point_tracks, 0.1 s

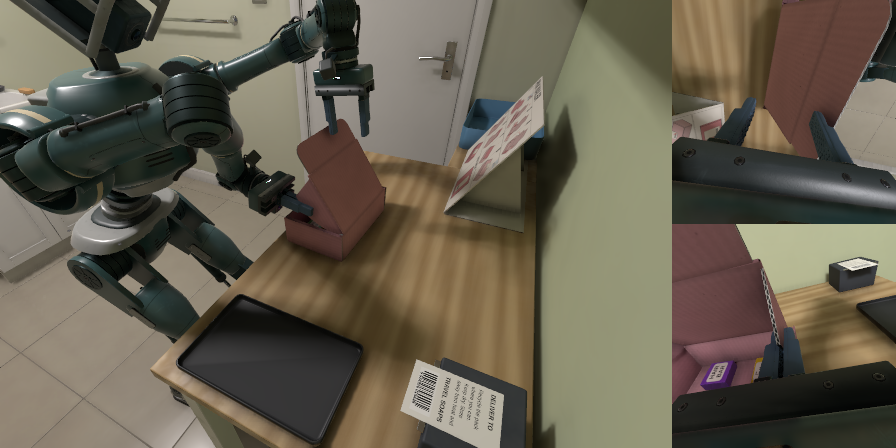R -58 -33 701, 87 40 -28, -47 53 -71, 2. L 27 -202 693, 13 83 55, -86 -19 48, 66. Base. Camera 509, -2 -79 -61
0: (262.8, 187.4, 0.735)
1: (310.9, 205.3, 0.709)
2: (305.4, 210.4, 0.693)
10: (341.0, 66.5, 0.627)
11: (330.6, 127.1, 0.714)
12: (366.0, 129.0, 0.673)
base: (0.000, 0.000, 0.000)

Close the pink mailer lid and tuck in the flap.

0: (262.8, 187.6, 0.735)
1: (310.6, 205.5, 0.708)
2: (305.7, 210.1, 0.694)
10: (337.2, 67.9, 0.618)
11: (327.2, 129.3, 0.704)
12: (362.9, 131.2, 0.663)
